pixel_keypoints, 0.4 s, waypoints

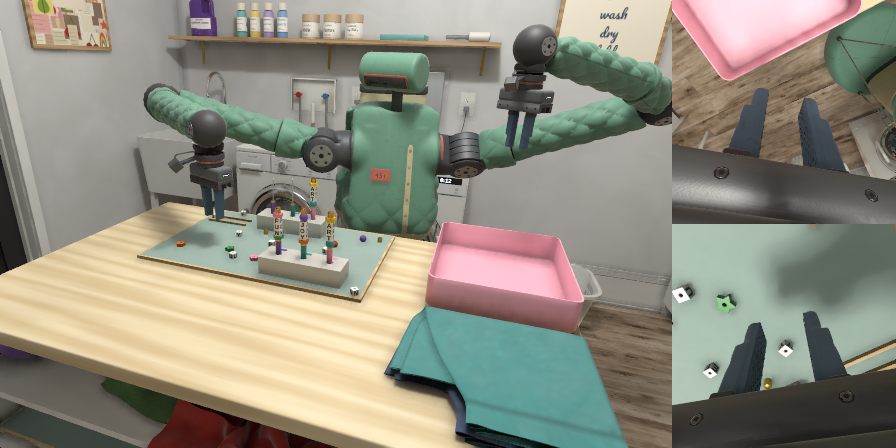R -306 -29 1079, -3 93 37, -79 -24 56, 33. L 423 -190 1003, -3 93 36, -52 -32 79, 27. Camera 1322, 3 -93 -36

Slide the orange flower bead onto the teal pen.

R338443490352515496336509485 L688298500670375500687380500
